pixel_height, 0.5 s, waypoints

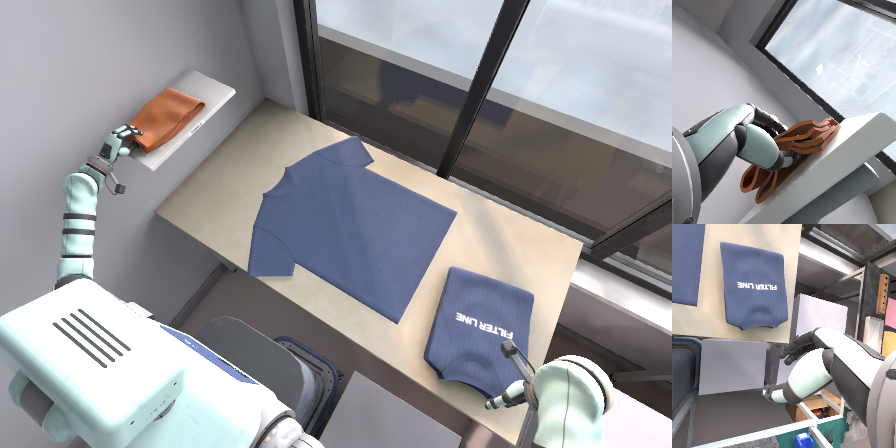R 280 715 -8, -54 80 -27, 79 59 18, 43, tips 13 12 104, 18 67 105, 3 67 105. L -610 752 683, 42 50 76, -24 87 -44, 14, tips 13 -26 104, 18 -53 105, 3 -53 105. Base. Camera 1151, -3 89 46, 100 3 0

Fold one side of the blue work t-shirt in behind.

R498400436500500500499t500500500m500500500 L137135404505500497517t499509500i500492500m500492500 B500500500
